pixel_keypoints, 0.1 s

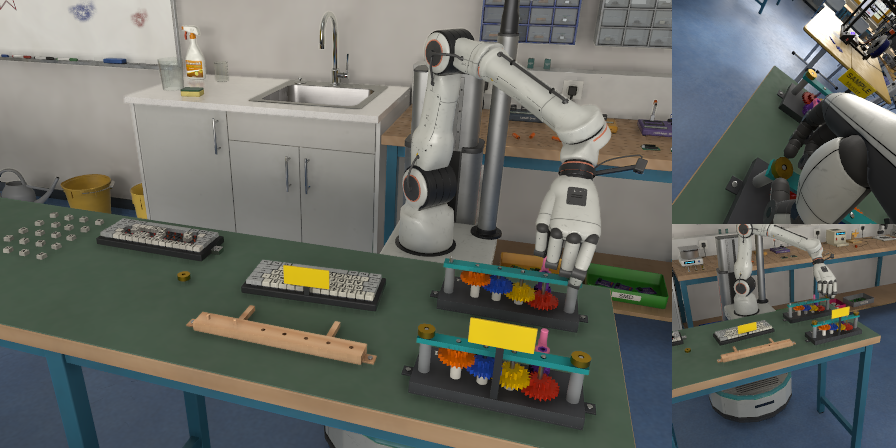R 454 107 1135, 0 91 42, -34 40 -85, 17, tips 24 39 154, 24 94 156, 9 61 105, -14 57 94, -30 55 85. Base. Camera 1513, 0 -91 -41

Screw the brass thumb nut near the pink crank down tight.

R744497500733576498733587502t501501500i500499500m500501500r500500500l500500500 B500500500
